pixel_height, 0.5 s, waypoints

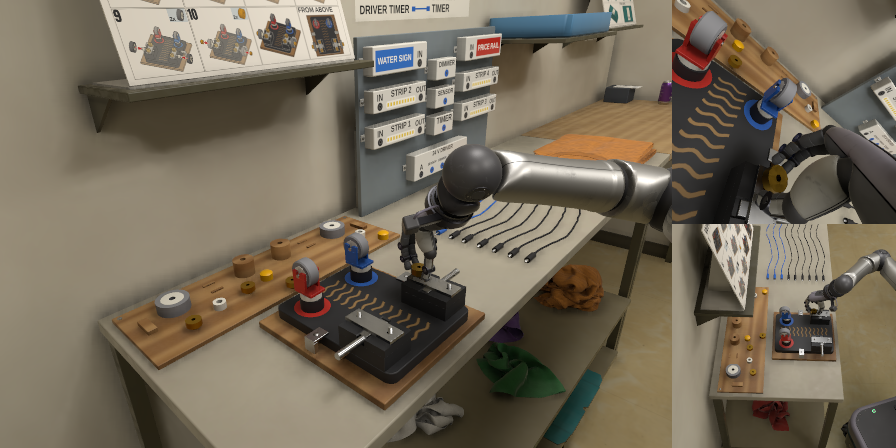R 111 349 611, 0 100 -1, -36 1 93, 29, tips 13 19 104, 20 60 105, 5 60 105, -8 34 55. Base. Camera 426, -2 40 92, 100 5 0

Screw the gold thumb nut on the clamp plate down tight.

R418266077501357501500t499500500i500500500m500500500r500500500 B500500500
